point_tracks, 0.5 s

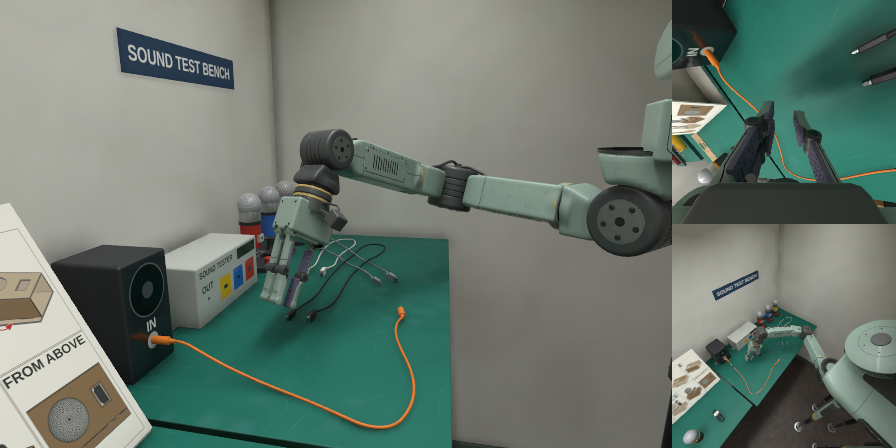R -83 109 700, -28 94 -19, 68 33 65, 25. Base. Camera 1145, -1 -98 -22
0: (304.2, 220.4, 0.723)
1: (270.9, 289.4, 0.686)
2: (292.7, 296.0, 0.715)
base: (0.000, 0.000, 0.000)

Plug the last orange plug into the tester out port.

0: (370.7, 214.8, 0.748)
1: (348.3, 284.0, 0.753)
2: (373.3, 285.8, 0.765)
